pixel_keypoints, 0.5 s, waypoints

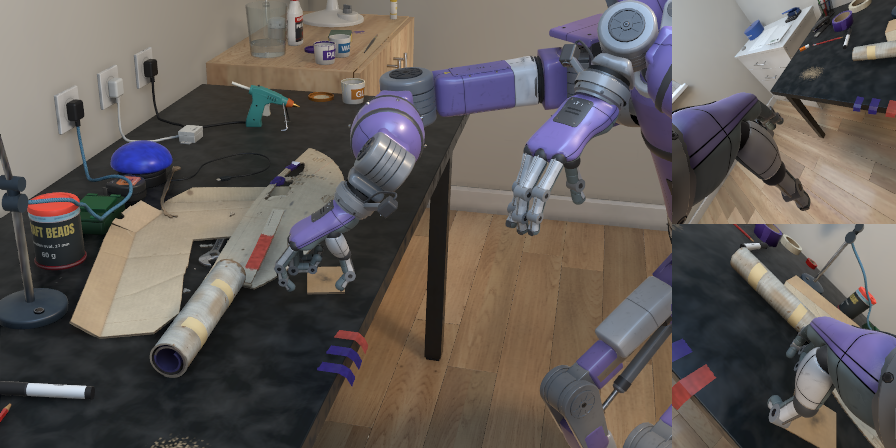R -32 97 1430, 1 91 41, -100 2 -4, 40, tips 15 9 116, 15 85 117, 6 44 74, -10 40 66. L 258 -20 1136, 1 91 41, 77 -26 58, 96, tips 15 12 123, 21 -106 124, 4 -106 125, -13 -107 122. Camera 701, -1 -91 -40

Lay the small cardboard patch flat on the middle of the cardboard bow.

R483469533504574532464575532t500499500i500500500m500500500r500500501 L718332500
